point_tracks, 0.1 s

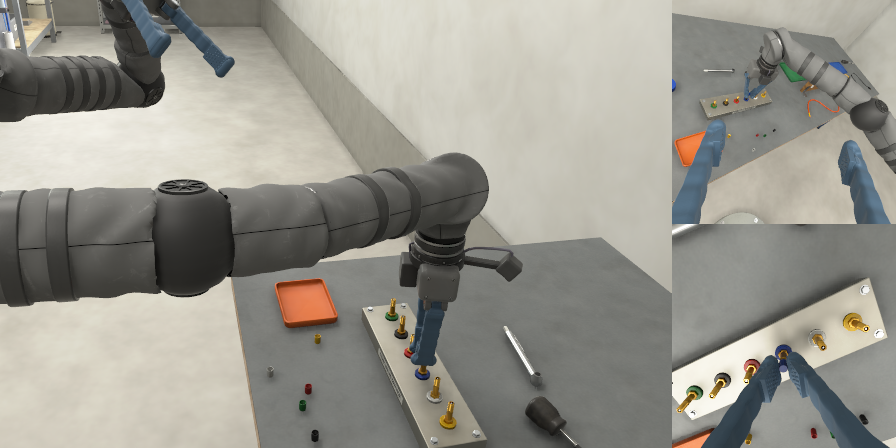R 122 178 844, -4 88 48, -5 48 -88, 8. L -194 -229 820, 61 76 -24, -41 5 -91, 124. Camera 1469, 5 -88 -47
0: (432.7, 278.5, 0.787)
1: (421.5, 343.4, 0.856)
2: (423.2, 356.7, 0.831)
10: (145.6, -4.8, 0.848)
11: (156.5, 42.3, 0.754)
12: (223.4, 64.4, 0.885)

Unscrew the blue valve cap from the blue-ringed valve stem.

0: (432.8, 277.8, 0.786)
1: (421.9, 341.1, 0.859)
2: (422.9, 358.1, 0.827)
10: (145.3, -4.9, 0.848)
11: (156.2, 42.2, 0.754)
12: (223.2, 64.3, 0.885)
